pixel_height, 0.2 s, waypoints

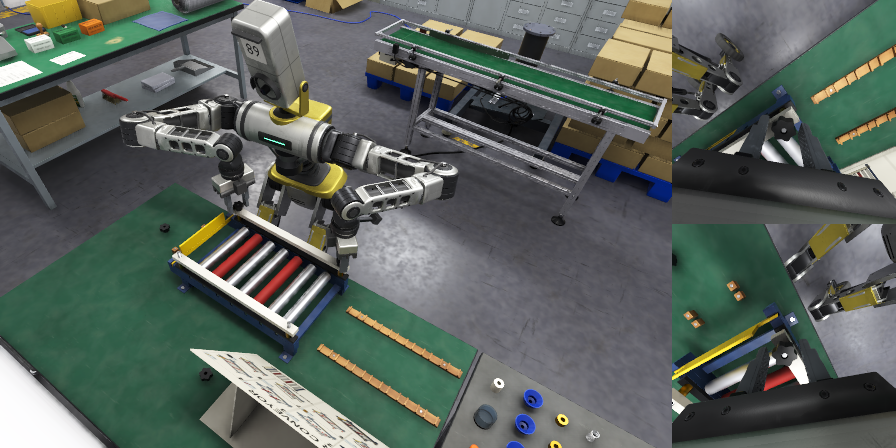R -252 859 914, 1 100 0, 76 0 65, 42. L 57 858 711, 0 100 0, 16 0 -99, 42. Base. Camera 997, 3 71 70, 100 -5 0

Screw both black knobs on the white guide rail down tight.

R237205138500498500500 L341260140500498500500 B500500500
